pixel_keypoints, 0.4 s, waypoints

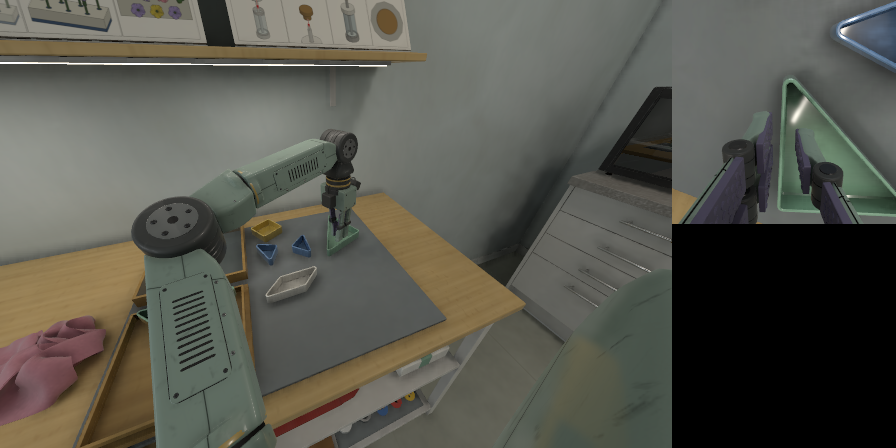R 6 22 659, 0 83 55, -74 -37 56, 17. Base. Camera 472, 0 -83 -56

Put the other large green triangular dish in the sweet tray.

R513453553517508550508501549 B500500500
